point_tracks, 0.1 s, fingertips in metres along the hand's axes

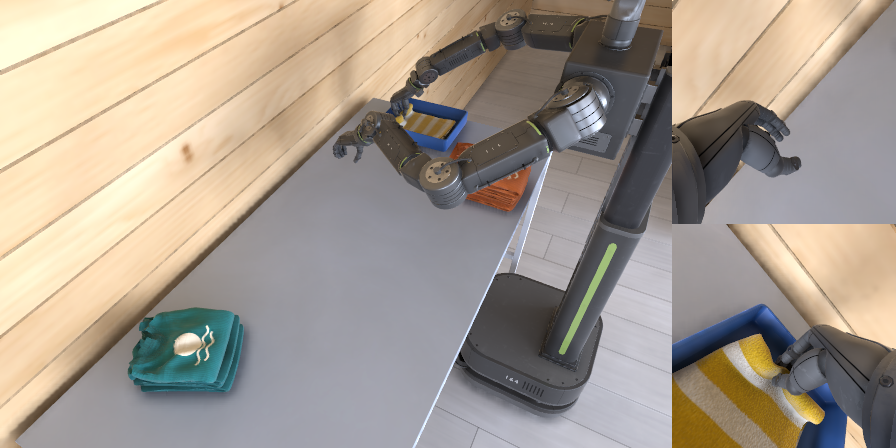R 234 -397 1784, 12 74 66, -93 -14 33, 3, tips 10 26 104, 19 41 105, 2 42 107, -11 40 103, -24 40 92. L 43 -206 1475, -6 66 75, 75 52 -41, 32, tips 13 -17 104, 18 -62 105, 4 -62 105, -11 -62 102, -23 -64 92. Base. Camera 981, -5 -73 -68
0: (397.6, 84.9, 1.705)
1: (401.7, 115.5, 1.780)
2: (395.6, 115.0, 1.788)
3 thumb: (0.010, 0.026, 0.104)
4 index: (0.019, 0.041, 0.105)
5 middle: (0.002, 0.042, 0.107)
6 ring: (-0.011, 0.040, 0.103)
7 little: (-0.024, 0.040, 0.092)
10: (352.3, 123.0, 1.386)
11: (355.6, 159.2, 1.465)
12: (342.6, 151.3, 1.486)
13 thumb: (0.013, -0.017, 0.104)
14 index: (0.018, -0.062, 0.105)
15 middle: (0.004, -0.062, 0.105)
16 ring: (-0.011, -0.062, 0.102)
17 little: (-0.023, -0.064, 0.092)
base: (0.000, 0.000, 0.000)

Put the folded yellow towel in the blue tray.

0: (397.4, 85.6, 1.706)
1: (401.0, 116.1, 1.782)
2: (395.7, 115.7, 1.789)
3 thumb: (0.017, 0.061, 0.088)
4 index: (0.014, 0.021, 0.094)
5 middle: (0.005, 0.029, 0.099)
6 ring: (-0.011, 0.038, 0.102)
7 little: (-0.023, 0.041, 0.092)
13 thumb: (0.012, -0.017, 0.104)
15 middle: (0.004, -0.061, 0.105)
16 ring: (-0.010, -0.061, 0.102)
17 little: (-0.023, -0.063, 0.092)
